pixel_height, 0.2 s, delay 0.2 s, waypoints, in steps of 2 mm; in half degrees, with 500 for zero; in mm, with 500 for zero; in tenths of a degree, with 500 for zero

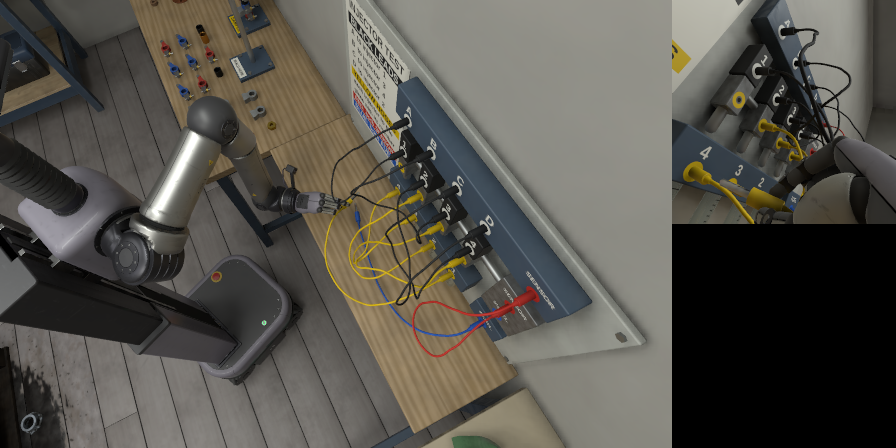R -52 862 410, 89 46 -1, 41 -82 -40, 3, tips 13 28 104, 13 51 105, 6 37 54, -8 35 48. Base. Camera 1819, -8 92 38, 100 8 0

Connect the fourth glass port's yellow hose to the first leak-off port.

R362200486481527483497t501504498i501496498m500500500r500500500 B500500500
